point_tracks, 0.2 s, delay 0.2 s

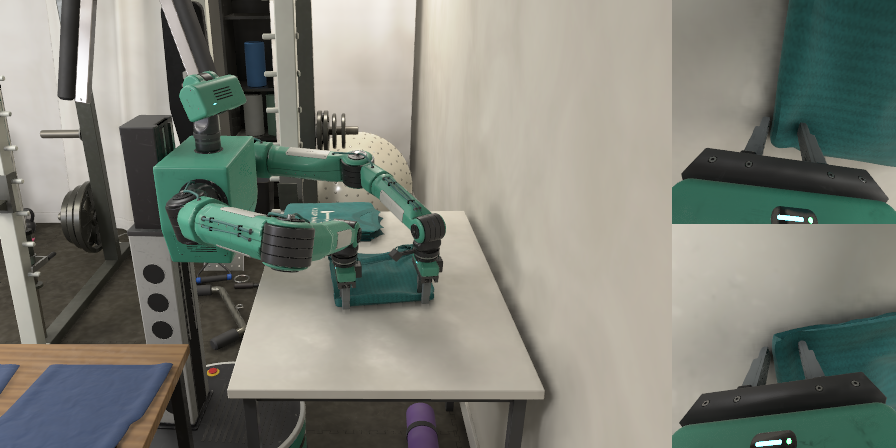R 24 207 1655, 1 88 48, -10 -48 87, 42. L 242 195 1674, 0 88 47, -11 -47 88, 42. Base. Camera 1657, -2 -92 -39
0: (343.4, 261.3, 1.598)
1: (345.1, 305.0, 1.628)
2: (342.5, 291.8, 1.682)
10: (424.9, 256.1, 1.617)
11: (419.5, 286.8, 1.701)
12: (424.7, 299.4, 1.647)
base: (0.000, 0.000, 0.000)

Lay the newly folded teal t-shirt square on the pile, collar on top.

0: (343.9, 262.4, 1.597)
1: (345.3, 304.9, 1.633)
2: (342.9, 292.3, 1.682)
10: (425.0, 256.9, 1.617)
11: (419.8, 287.2, 1.701)
12: (424.5, 299.3, 1.652)
base: (0.000, 0.000, 0.001)
